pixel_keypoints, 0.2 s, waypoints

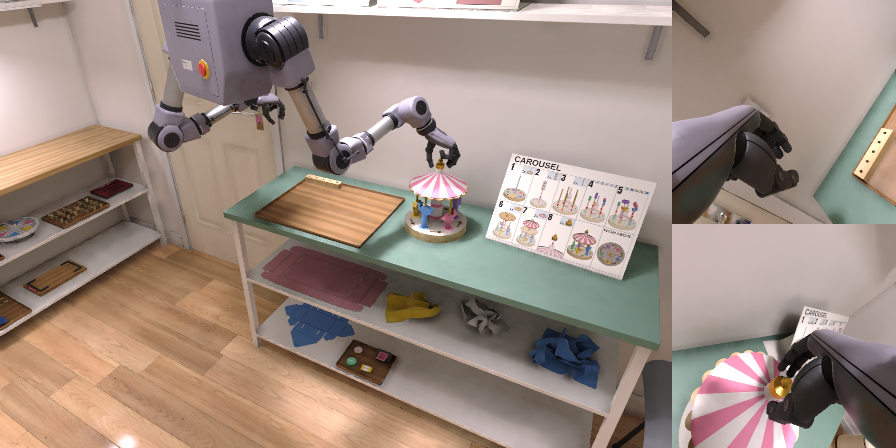R 352 -204 1523, 4 86 52, 100 -6 3, 43, tips 15 18 124, 23 76 126, 5 76 125, -11 40 66, -27 38 59. L -239 -425 1822, 21 61 77, -74 61 -28, 25, tips 15 -27 124, 22 -67 125, 5 -67 125, -11 -40 66, -27 -37 59. Base. Camera 885, -4 -85 -52

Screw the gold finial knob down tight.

R606357500595409500611408500t500500500i500499500m500499500r500500500l500500499 L431305500437345501443338499t500501500i500500500m500499500r500500500l500500500 B500500500
